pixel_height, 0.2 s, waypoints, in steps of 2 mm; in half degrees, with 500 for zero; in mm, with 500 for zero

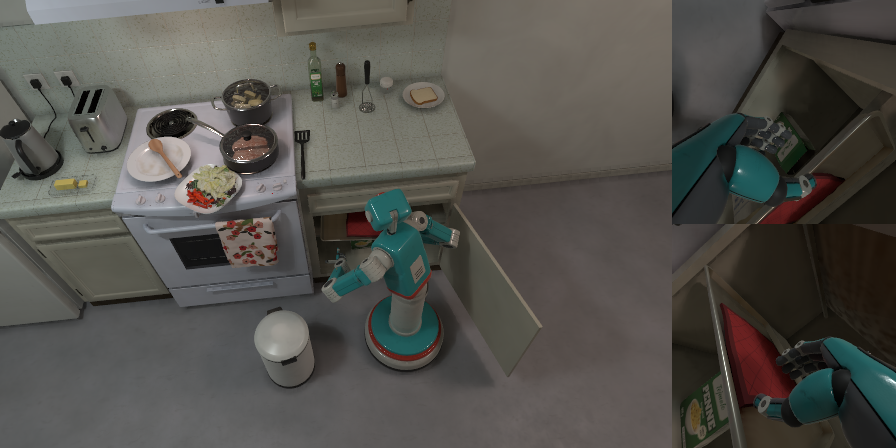R 139 1893 1420, -47 83 30, -64 -56 53, 31, tips 10 11 82, 13 51 82, 2 52 83, -8 52 80, -18 53 72. L -86 1914 1321, -9 -3 100, -1 -100 -3, 37, tips 10 -8 82, 14 -54 83, 2 -55 82, -8 -55 80, -18 -56 72. Camera 2346, -4 79 61, 100 5 0

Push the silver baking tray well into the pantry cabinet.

R375233226497525495502t500500500i500500500m500501500r500500500l500501500 L333253221500500500501t500500500i500500500m500500500r500500500
